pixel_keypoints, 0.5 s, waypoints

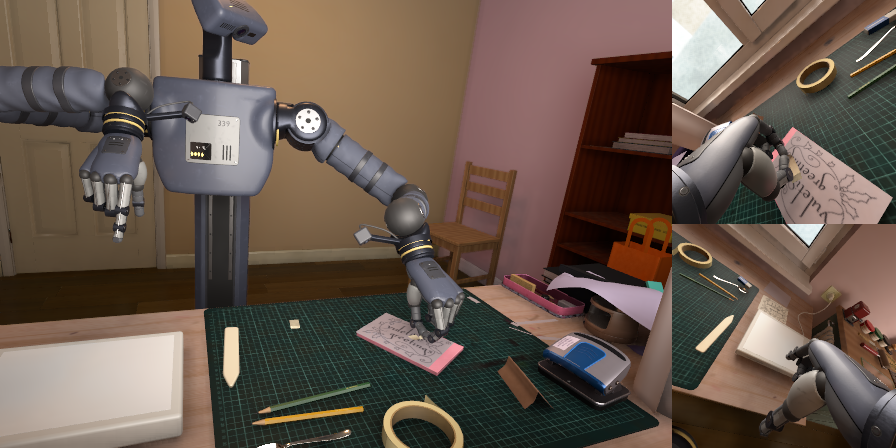R -331 -3 639, -10 94 33, 17 35 -92, 70, tips 15 -12 123, 15 102 125, 6 43 75, -10 40 66, -21 39 59. L 154 198 680, -4 98 18, -46 -18 87, 0, tips 18 -39 106, 19 -51 108, 7 -45 62, -10 -43 56, -22 -41 51. Camera 384, 9 -96 -27

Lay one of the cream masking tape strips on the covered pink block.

R287383501301481503284512497t500500500i500503499m500501500r500500501l500500500 L593587508584684507591691507t502487492i503512491m500501501r500500500l500500500
